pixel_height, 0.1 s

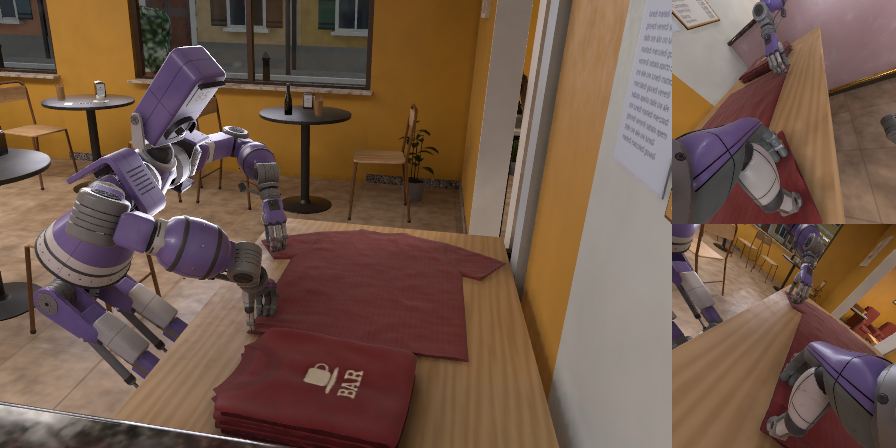R -168 683 1123, 0 100 0, 19 0 98, 54, tips 15 12 124, 21 81 125, 4 81 125, -12 81 122. L -182 683 1567, 0 100 0, -36 0 93, 54, tips 15 -12 124, 21 -81 125, 4 -81 125, -12 -81 122. Base. Camera 698, 1 36 93, 100 -3 0

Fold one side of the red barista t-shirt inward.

R257317014500500500491t500505500i500495500m500495500r500495500 L271243014500500500491t500495500i500505500m500505500r500505500 B500500500
